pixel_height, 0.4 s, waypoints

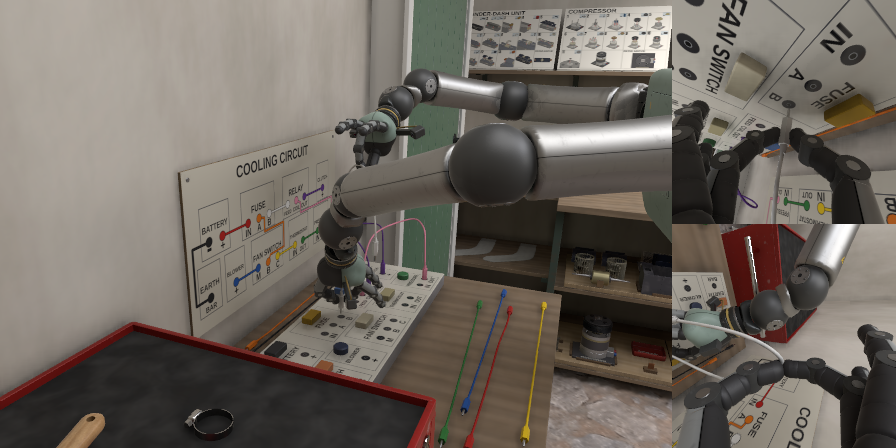R 43 190 999, -37 41 -83, -17 -91 -38, 0, tips 0 -9 128, 23 77 145, 0 6 131, -23 77 145. L 14 468 1008, 2 82 57, -99 9 -10, 3, tips 0 12 144, 23 -79 145, 0 -9 146, -23 -81 144. Base. Camera 544, 0 29 96, 100 -1 0

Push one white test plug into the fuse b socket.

R358168345t500507495i500500500m500488492r500500500 L341300068499500499497t500477487i500500500m500535476r500500500
